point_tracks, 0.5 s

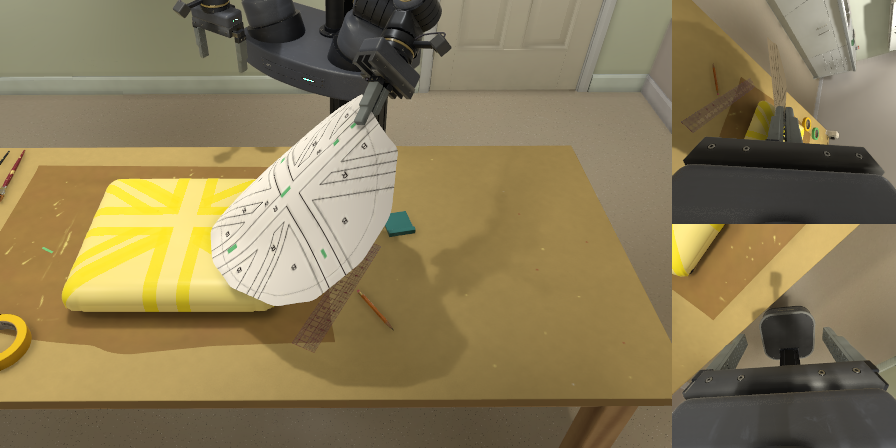R -259 -378 1339, 0 73 69, -82 -39 42, 110. L 46 -172 963, -42 90 -16, -64 -41 -64, 2. Camera 1626, 0 -73 -68
0: (214.4, 6.2, 1.257)
1: (243.3, 65.7, 1.312)
2: (201.5, 50.1, 1.367)
10: (392.4, 56.4, 0.982)
11: (359.2, 114.9, 0.956)
12: (367.2, 121.8, 0.970)

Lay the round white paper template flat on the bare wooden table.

0: (214.4, 6.2, 1.257)
1: (243.3, 65.7, 1.312)
2: (201.6, 50.1, 1.367)
10: (451.9, 39.9, 0.906)
11: (426.8, 105.8, 0.876)
12: (433.4, 112.3, 0.891)
